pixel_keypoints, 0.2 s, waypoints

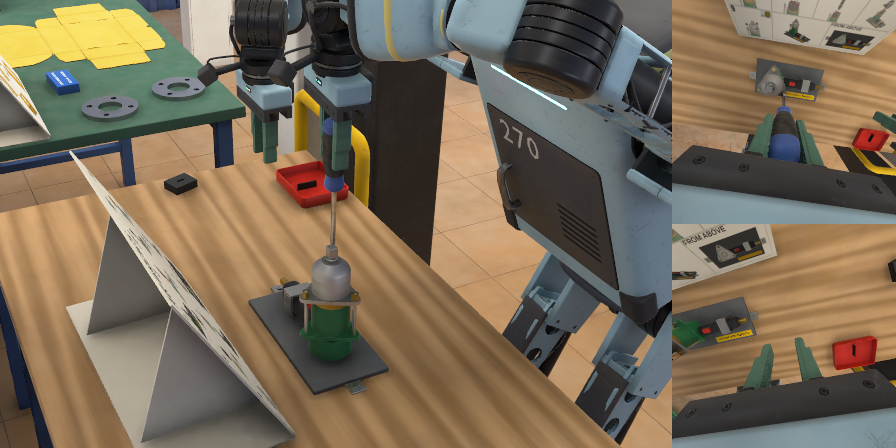R -113 -117 1431, -2 86 51, -45 -46 76, 31. L -2 -92 1202, -3 86 52, -40 -48 78, 29. Base. Camera 849, 2 -86 -51

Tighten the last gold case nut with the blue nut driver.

R427282500 L500271501493394491501402511
